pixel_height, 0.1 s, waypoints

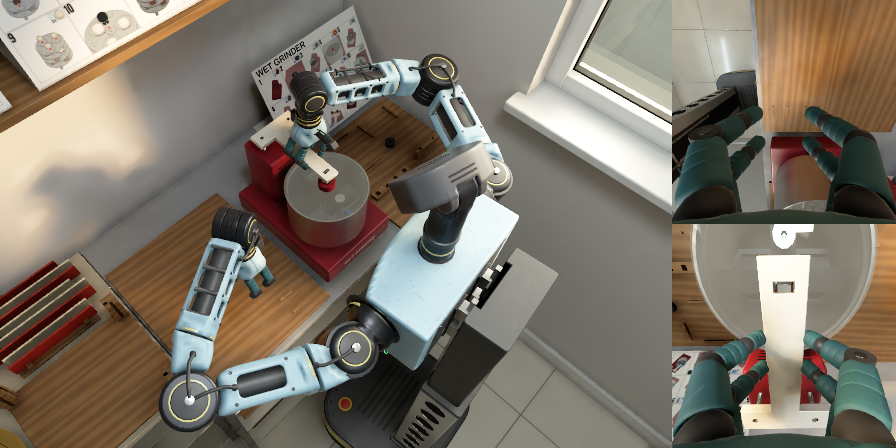R -61 1025 827, -5 100 5, -70 0 -71, 34, tips 19 -24 130, 19 26 131, -19 26 131, -19 -24 131. L -178 1042 494, 0 100 0, -72 0 70, 43, tips 19 30 131, 19 -29 131, -19 -29 131, -19 29 131. Base. Camera 1311, 1 85 52, 100 -1 0

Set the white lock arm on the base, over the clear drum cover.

R307156278501500501485t500515496i499473490m499472489r499527489 L249279269500501499499t500502500i500500500m500500500r500500500 B500500500
